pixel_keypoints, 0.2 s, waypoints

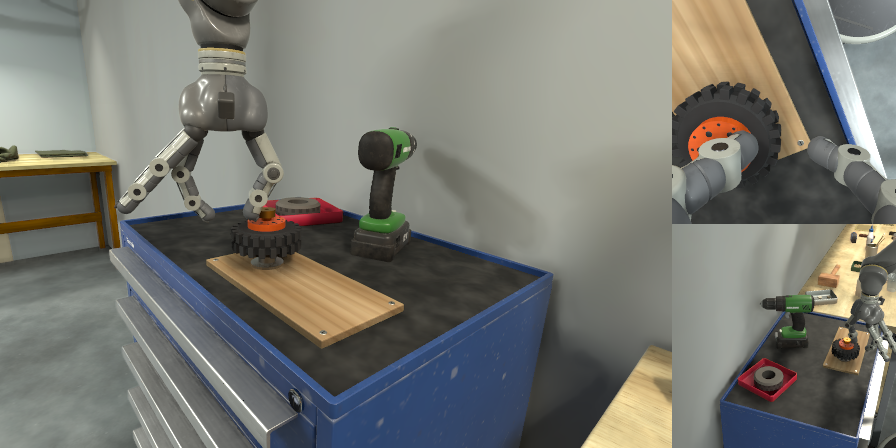R -154 -26 556, -4 96 27, -97 3 -24, 38, tips 0 -32 176, 30 125 157, 0 29 178, -30 125 157. Base. Camera 240, 4 -96 -27

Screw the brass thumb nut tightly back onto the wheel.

R387342546408465546371467541t500504499i500500500m500500500r500500501 B500500501
